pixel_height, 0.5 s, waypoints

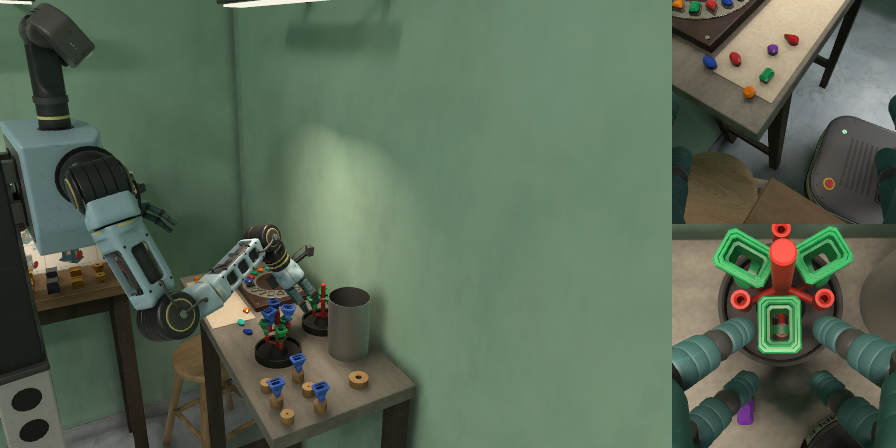R -64 651 1155, 46 86 22, 47 -3 -88, 31, tips 19 -24 131, 19 24 131, -19 23 131, -19 -23 131. L -548 584 1446, 68 59 -44, -51 -5 -86, 112, tips 19 66 131, 19 -66 131, -19 -66 131, -19 66 131. Base. Camera 741, 1 36 93, 100 -2 0

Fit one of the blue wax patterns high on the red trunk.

R312273189501500501501t500500500i500501500m500501500r500499500 L153230157500500500500 B499500500
